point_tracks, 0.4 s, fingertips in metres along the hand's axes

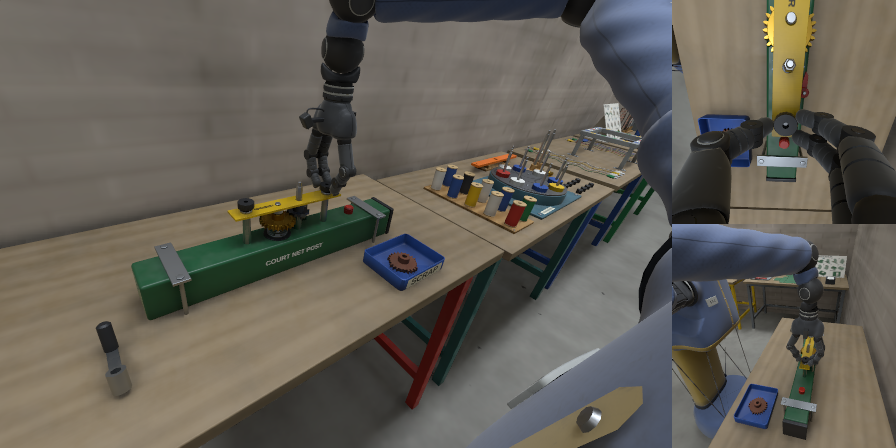R -17 -96 723, -11 85 51, -60 -47 65, 26, tips 0 -25 177, 15 25 178, -15 22 178. Camera 472, 11 -85 -51
0: (333.3, 127.6, 0.662)
1: (333.6, 184.8, 0.708)
2: (321.7, 177.0, 0.738)
3 thumb: (0.000, -0.025, 0.177)
4 index: (0.015, 0.025, 0.178)
5 middle: (-0.015, 0.022, 0.178)

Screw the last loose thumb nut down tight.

0: (333.5, 127.1, 0.663)
1: (339.6, 182.1, 0.723)
2: (315.4, 178.3, 0.725)
3 thumb: (0.000, -0.030, 0.177)
4 index: (0.015, 0.028, 0.178)
5 middle: (-0.015, 0.028, 0.178)
